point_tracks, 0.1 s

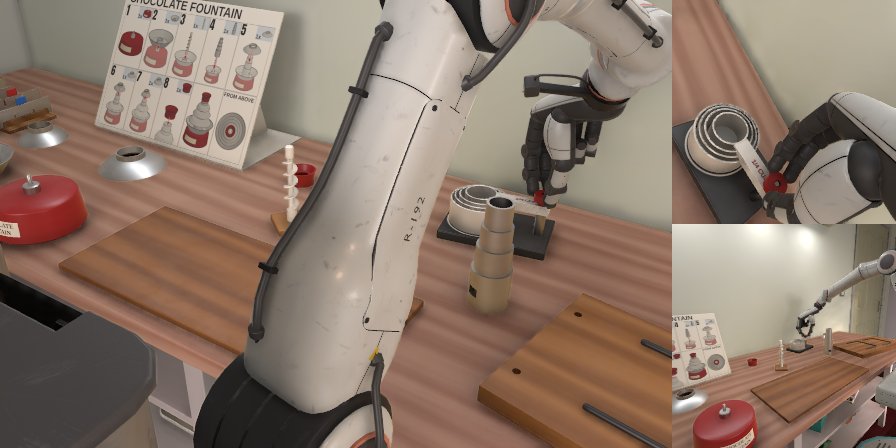R 324 -54 1006, 0 87 50, -5 -50 87, 20, tips 21 45 176, 34 87 178, 9 86 178, -14 57 92, -30 56 83. Base. Camera 553, 0 -87 -50
0: (558.2, 113.8, 0.946)
1: (549.5, 193.7, 0.988)
2: (540.9, 182.0, 1.023)
3: (0.021, 0.045, 0.176)
4: (0.034, 0.087, 0.178)
5: (0.009, 0.086, 0.178)
6: (-0.014, 0.057, 0.092)
7: (-0.030, 0.056, 0.083)
base: (0.000, 0.000, 0.000)

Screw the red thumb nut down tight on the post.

0: (558.2, 114.4, 0.946)
1: (546.3, 192.0, 0.995)
2: (543.7, 184.9, 1.016)
3: (0.025, 0.075, 0.166)
4: (0.031, 0.073, 0.173)
5: (0.008, 0.073, 0.171)
6: (-0.014, 0.057, 0.088)
7: (-0.029, 0.057, 0.079)
